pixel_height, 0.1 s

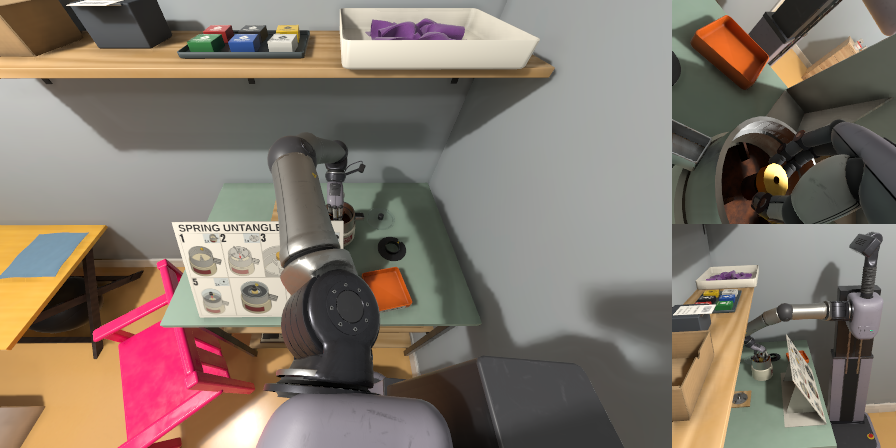R 7 577 498, 0 100 0, -7 0 -100, 24, tips 14 21 104, 20 58 105, 5 57 105, -8 35 47. Base. Head -86 52. Camera 692, 0 78 62, 100 0 0

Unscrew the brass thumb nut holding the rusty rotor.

R337213117500554499506t500498500i500504500m500504500r500500500 B500500500
